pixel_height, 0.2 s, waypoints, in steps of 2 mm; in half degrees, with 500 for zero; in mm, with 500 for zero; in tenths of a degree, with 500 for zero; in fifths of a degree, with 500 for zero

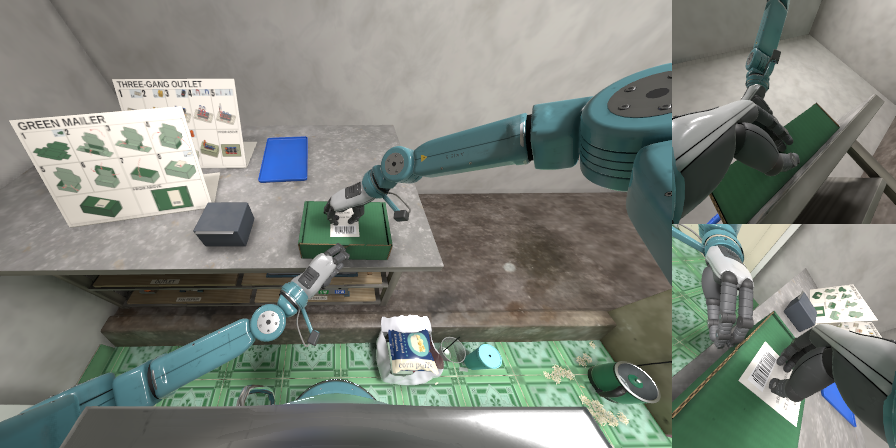R 22 455 389, -2 98 18, -100 -3 3, 23, tips 15 31 123, 21 69 125, 4 67 125. L 15 505 295, 51 59 63, -37 81 -45, 15, tips 16 -32 124, 21 -62 125, 5 -61 125. Base. Head 0 50. Camera 1392, 0 77 64, 100 0 0

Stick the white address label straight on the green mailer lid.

R344227465499499499486t502509497i500492498m500497499 L341260443500500500501t500501500i500500500m499498501 B500500500
